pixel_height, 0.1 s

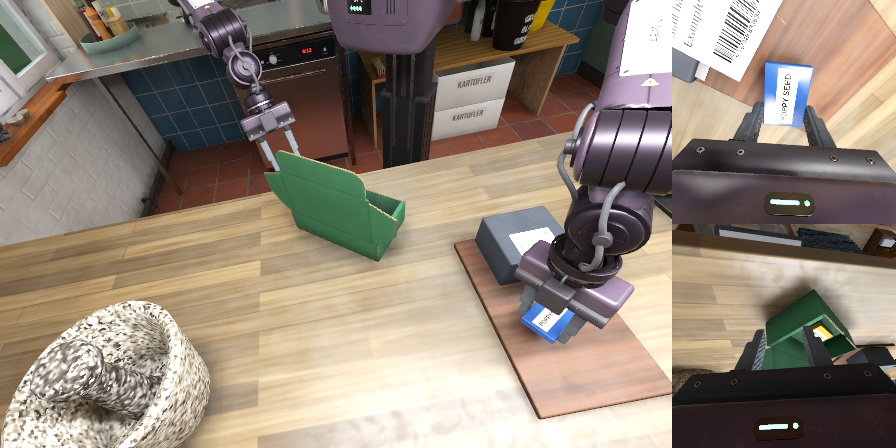R -178 450 585, 27 87 -42, 92 -10 38, 46. L 252 491 188, -1 99 -14, 61 -11 -78, 49. Base. Camera 566, -10 76 64, 99 13 0

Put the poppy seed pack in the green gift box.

R286160116500500500500 L545309113494512499492
